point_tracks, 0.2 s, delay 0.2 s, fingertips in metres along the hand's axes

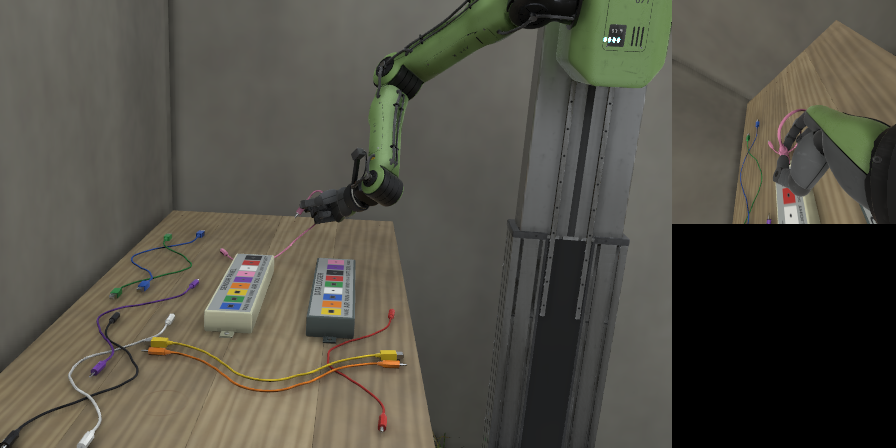R -83 -33 1520, -97 21 9, 13 18 98, 2, tips 18 34 106, 20 58 107, 7 46 63, -10 43 56. Base. Camera 543, 4 -96 -27
0: (350.3, 197.2, 1.510)
1: (297.5, 207.4, 1.509)
2: (299.3, 209.4, 1.531)
3 thumb: (0.018, 0.034, 0.106)
4 index: (0.020, 0.058, 0.107)
5 middle: (0.007, 0.046, 0.063)
6 ring: (-0.010, 0.043, 0.056)
base: (0.000, 0.000, 0.000)

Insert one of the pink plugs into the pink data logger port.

0: (357.7, 187.6, 1.518)
1: (311.0, 213.5, 1.507)
2: (311.2, 213.3, 1.528)
3 thumb: (0.019, 0.041, 0.104)
4 index: (0.020, 0.049, 0.103)
5 middle: (0.007, 0.045, 0.062)
6 ring: (-0.010, 0.043, 0.055)
